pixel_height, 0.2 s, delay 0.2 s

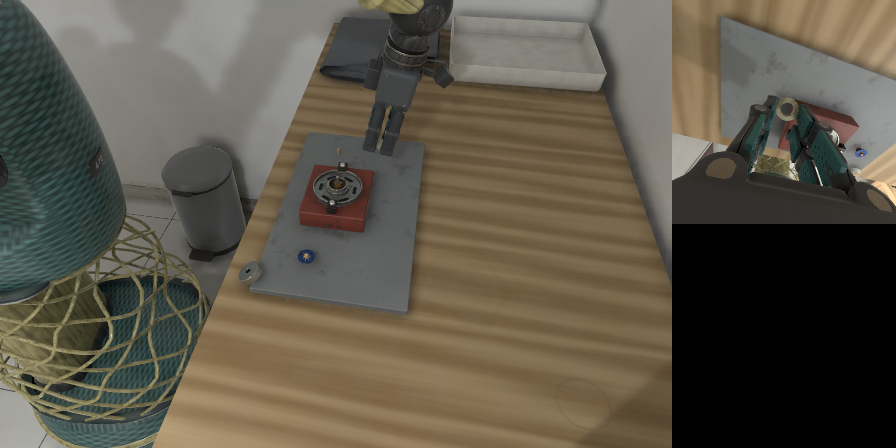R 64 495 657, -19 98 3, -18 0 -98, 27. Camera 601, -2 74 68, 100 3 0

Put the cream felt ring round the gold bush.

R337155109494500475495
